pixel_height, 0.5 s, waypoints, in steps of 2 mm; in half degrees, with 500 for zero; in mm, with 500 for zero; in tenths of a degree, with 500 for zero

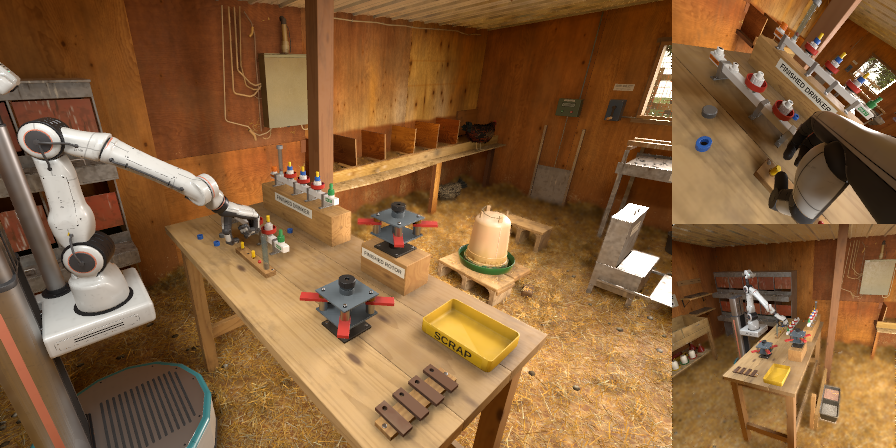R -356 607 1192, 3 100 4, 59 -5 81, 12, tips 25 43 154, 24 91 157, 9 62 105, -14 57 94, -30 55 85. Base. Camera 1522, 0 41 91, 100 0 0

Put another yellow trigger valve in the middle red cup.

R243246444500500500491t501508498i502493498m500500496r500500497l500501497 B500500500
